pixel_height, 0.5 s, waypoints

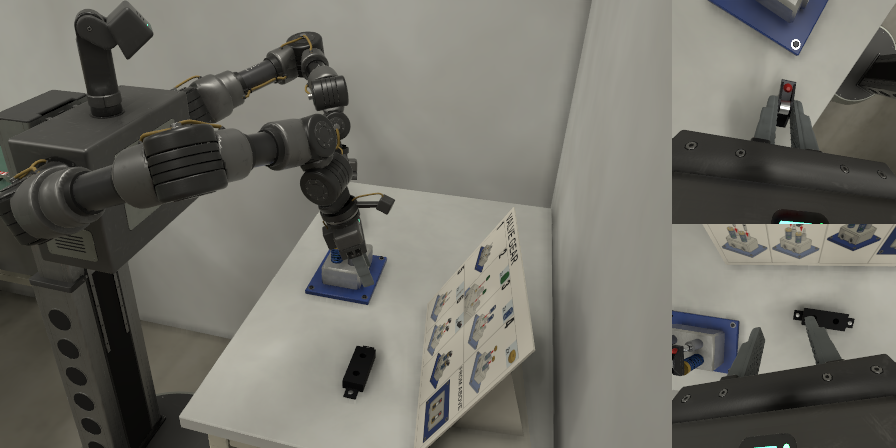R 54 648 944, 34 94 2, 6 0 -100, 50. L -4 735 1362, 0 97 -24, -100 0 1, 16. Base. Camera 830, 0 50 87, 100 0 0

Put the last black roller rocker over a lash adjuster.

R364270182 L342203142500427499484
